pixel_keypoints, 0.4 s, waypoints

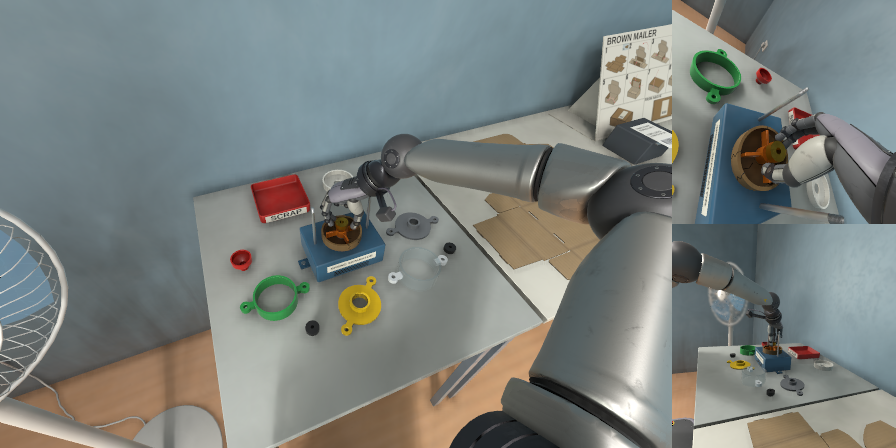R 14 -4 650, 1 67 74, -94 -24 23, 33, tips 13 17 104, 20 62 106, 5 62 105, -8 33 54. Base. Head -22 48. Camera 580, 0 -67 -74

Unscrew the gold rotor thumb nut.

R506426497513507485498484511t500499500i500499500m500500500r500500501 B500500500 E501500
